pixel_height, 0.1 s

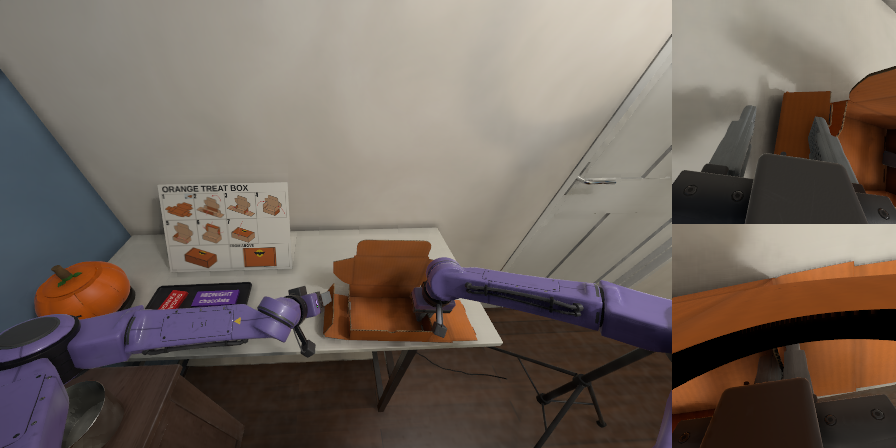R 249 631 340, 0 99 11, 100 0 -2, 6. L -53 575 356, 32 70 64, 91 -41 -2, 55. Base. Camera 647, 0 64 77, 100 0 0

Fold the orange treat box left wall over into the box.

R420316006500500500494 L326298075499501492515 B500500500
